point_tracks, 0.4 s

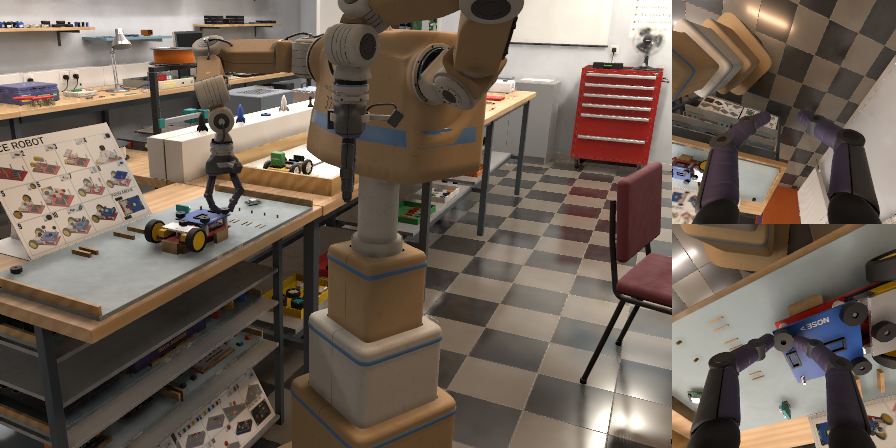R -297 -43 1691, -2 95 32, -80 18 -58, 18, tips 0 -18 146, 0 17 146. L 21 -59 1081, -2 95 32, -9 32 -94, 31, tips 0 24 146, 0 -23 147. Base. Camera 588, 2 -95 -32
0: (221.6, 162.6, 1.653)
1: (229.7, 205.7, 1.702)
2: (216.8, 208.0, 1.680)
3: (0.000, -0.018, 0.146)
4: (0.000, 0.017, 0.146)
10: (348.9, 117.4, 1.043)
11: (346.1, 192.2, 1.058)
12: (348.2, 184.2, 1.105)
13: (0.000, 0.024, 0.146)
14: (0.000, -0.023, 0.147)
base: (0.000, 0.000, 0.000)

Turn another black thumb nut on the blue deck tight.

0: (221.6, 162.5, 1.652)
1: (229.4, 205.9, 1.698)
2: (217.1, 207.5, 1.683)
3: (0.000, -0.019, 0.146)
4: (0.000, 0.018, 0.146)
10: (348.9, 117.5, 1.043)
11: (346.0, 192.3, 1.057)
12: (348.2, 184.3, 1.105)
14: (0.000, -0.024, 0.147)
